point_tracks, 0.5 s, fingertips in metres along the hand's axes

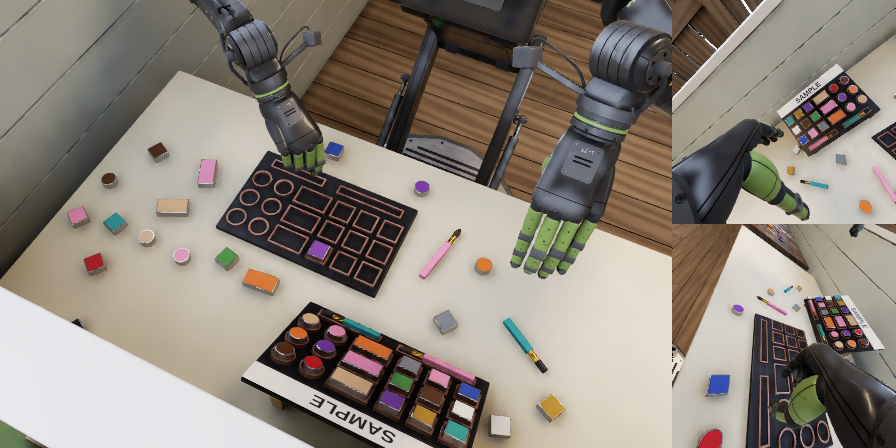R -53 -114 1118, 2 52 85, 59 68 -43, 23, tips 15 20 124, 15 74 125, 6 44 74, -10 40 66, -22 39 59. L 250 0 787, 0 52 85, 45 -76 46, 96, tips 15 12 123, 21 -106 124, 4 -106 125, -13 -107 122, -28 -104 102. Base. Camera 965, 0 -52 -85
0: (300.3, 113.0, 1.016)
1: (297.7, 150.9, 1.128)
2: (311.7, 166.5, 1.109)
3 thumb: (0.015, 0.020, 0.124)
4 index: (0.015, 0.074, 0.125)
5 middle: (0.006, 0.044, 0.074)
6 ring: (-0.010, 0.040, 0.066)
7 little: (-0.022, 0.039, 0.059)
10: (566.0, 165.5, 0.685)
11: (549.8, 188.8, 0.814)
12: (521.4, 260.1, 0.761)
13 thumb: (0.015, 0.012, 0.123)
14 index: (0.021, -0.106, 0.124)
15 middle: (0.004, -0.106, 0.125)
16 ring: (-0.013, -0.107, 0.122)
17 little: (-0.028, -0.104, 0.102)
base: (0.000, 0.000, 0.000)

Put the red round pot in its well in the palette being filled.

0: (295.1, 81.5, 1.075)
1: (295.3, 119.7, 1.188)
2: (303.0, 136.4, 1.166)
4 index: (0.014, 0.074, 0.125)
7 little: (-0.021, 0.039, 0.059)
10: (565.7, 165.0, 0.685)
11: (549.6, 188.4, 0.814)
12: (521.2, 259.7, 0.760)
